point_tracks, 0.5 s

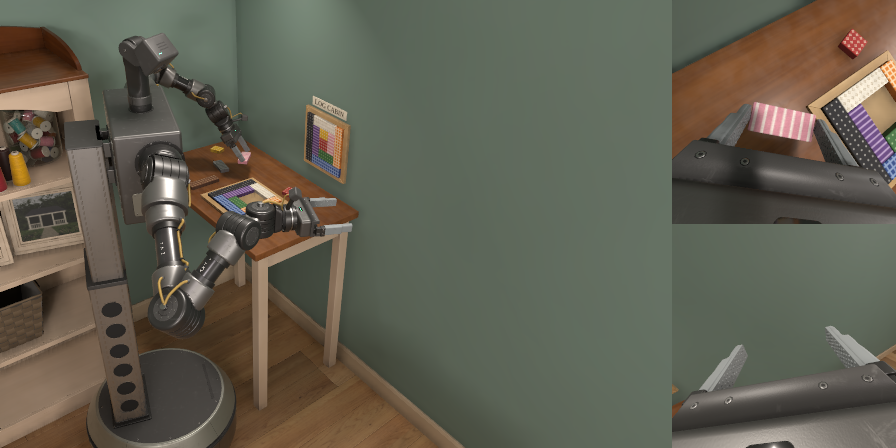R 8 -24 1510, 93 -7 35, 33 56 -76, 110. L -388 -296 2483, 47 77 44, -7 52 -85, 88. Base. Camera 1224, 7 -84 -54
0: (293.4, 216.6, 1.468)
1: (330.1, 200.2, 1.560)
2: (346.8, 227.9, 1.461)
10: (227.7, 129.0, 2.431)
11: (240.6, 158.3, 2.438)
12: (245.8, 147.6, 2.529)
base: (0.000, 0.000, 0.000)

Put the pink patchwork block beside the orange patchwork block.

0: (293.5, 216.5, 1.469)
1: (330.2, 200.1, 1.560)
2: (346.9, 227.8, 1.461)
10: (236.9, 142.0, 2.334)
11: (242.3, 173.8, 2.325)
12: (256.5, 165.7, 2.399)
